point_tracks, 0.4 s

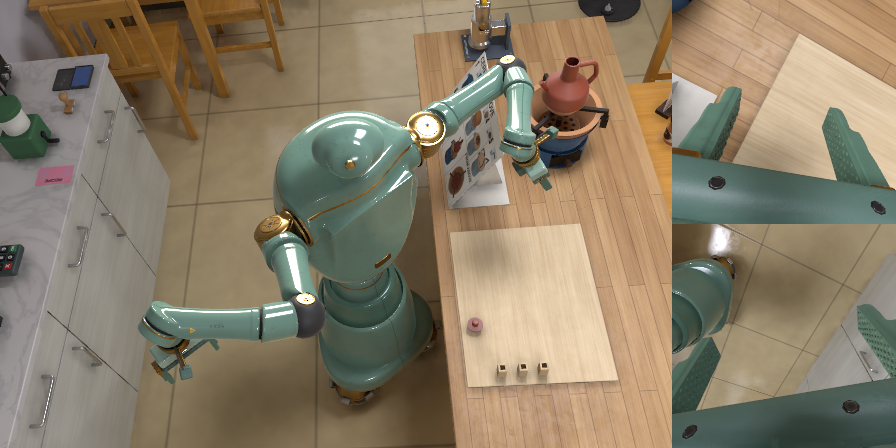R -323 310 1509, 12 53 84, -78 57 -26, 110. L 560 -132 1829, 52 35 78, 28 79 -54, 66. Base. Camera 1821, -12 -54 -84
0: (174.7, 339.7, 1.409)
1: (215.3, 342.5, 1.526)
2: (167.2, 378.6, 1.492)
10: (527.1, 156.0, 1.735)
11: (547.3, 186.8, 1.806)
12: (533.2, 163.0, 1.852)
base: (0.000, 0.000, 0.000)

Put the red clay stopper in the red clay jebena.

0: (174.7, 339.6, 1.409)
1: (215.3, 342.4, 1.526)
2: (167.2, 378.5, 1.492)
10: (509.8, 197.0, 1.728)
11: (529.4, 226.8, 1.800)
12: (515.2, 202.2, 1.847)
